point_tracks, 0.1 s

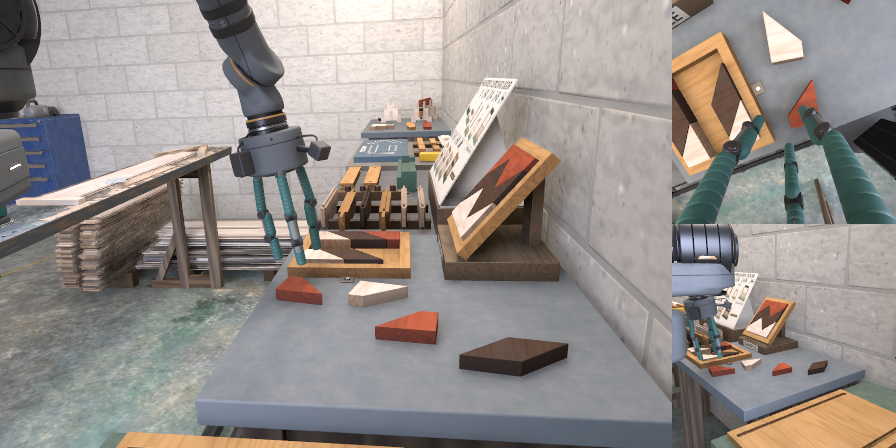R -64 43 838, 21 95 25, 18 22 -96, 62. Base. Camera 338, -4 -96 -28
0: (279.8, 179.2, 0.808)
1: (294.3, 242.5, 0.877)
2: (299.4, 255.7, 0.798)
base: (0.000, 0.000, 0.000)

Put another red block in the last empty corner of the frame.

0: (285.4, 188.8, 0.780)
1: (295.4, 253.1, 0.852)
2: (290.4, 270.7, 0.772)
